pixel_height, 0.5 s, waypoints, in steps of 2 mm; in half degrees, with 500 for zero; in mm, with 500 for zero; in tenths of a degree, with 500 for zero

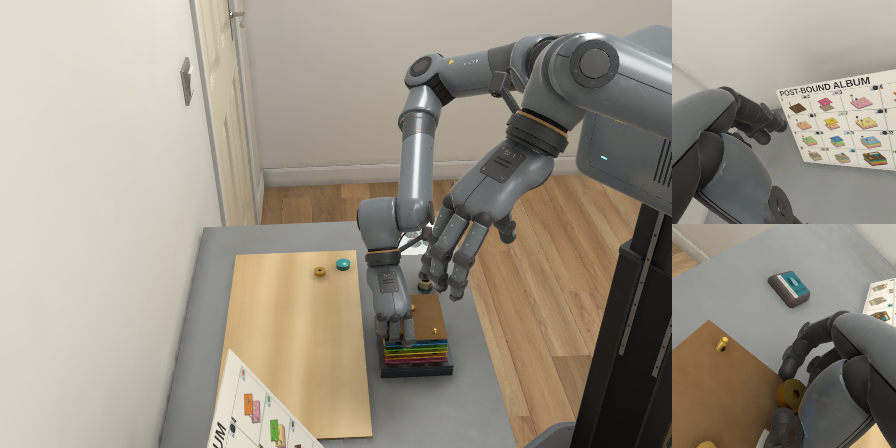R 90 924 952, 2 100 2, 10 1 -99, 12, tips 17 28 107, 26 70 111, 6 43 73, -13 40 65. L 141 491 635, 0 100 0, 79 0 61, 96, tips 17 13 122, 29 -106 123, 6 -107 125, -18 -107 121. Base. Camera 1858, -2 58 82, 100 3 0

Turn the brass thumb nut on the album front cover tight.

R395332467500611502488t501502499i499490496m500500495r500501496 L470252683500500500500 B500500501
